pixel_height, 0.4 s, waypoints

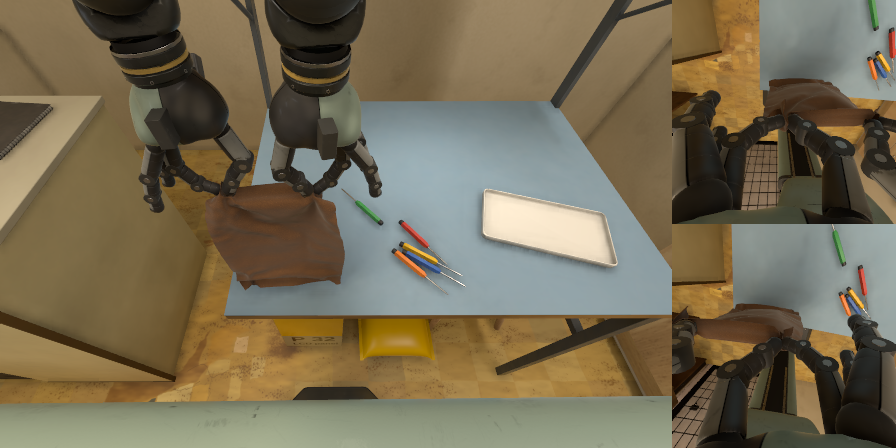R -27 296 269, -6 100 3, 96 5 26, 0, tips 0 -11 145, 23 77 145, 0 4 147, -23 77 146. L -152 297 267, 6 100 -6, 100 -6 3, 0, tips 0 11 143, 23 -77 145, 0 -6 143, -23 -78 145. Base. Camera 577, 0 82 57, 100 0 0

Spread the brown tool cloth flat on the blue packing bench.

R312183310497500500500t500514494i500500500m500479488r500500500 L207186308498500500500t500478488i500500500m500528482r500500500 B500500500
